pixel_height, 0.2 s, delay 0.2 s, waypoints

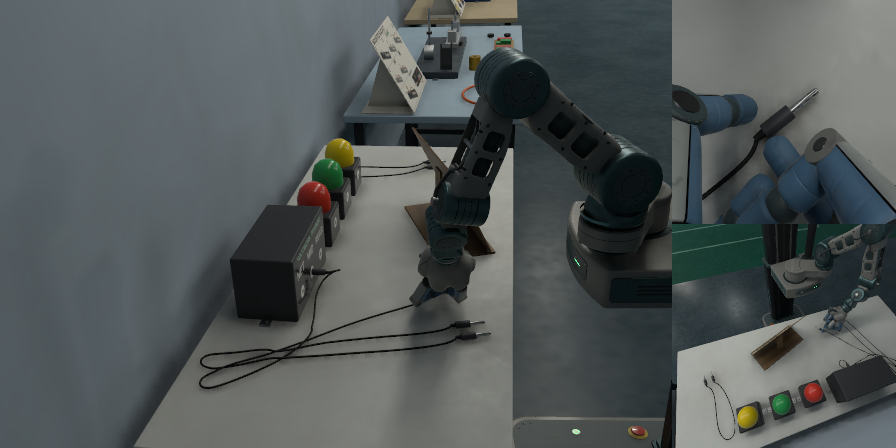R 180 812 1323, 8 84 54, 52 43 -74, 15, tips 0 -41 158, -24 0 99, 0 -7 143, -21 0 125. Base. Camera 833, -3 44 90, 100 6 0

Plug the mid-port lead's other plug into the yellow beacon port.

R448296001500502500501t500500500i500500500m500500500r501500500 B500500499
